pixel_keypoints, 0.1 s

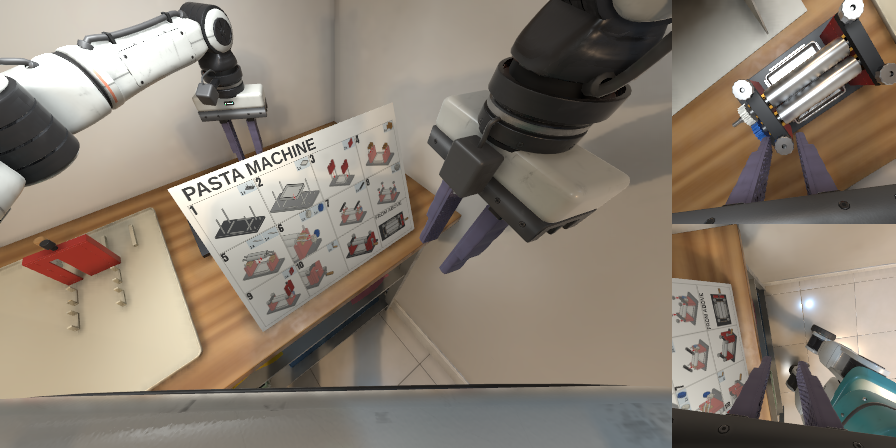R 136 31 302, 0 60 80, 33 75 -57, 37. L -209 -159 585, 0 61 80, -99 12 -9, 35. Base. Camera 489, 0 -61 -80

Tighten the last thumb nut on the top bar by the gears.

R652427499 L400333500405410488426398512 B500500500
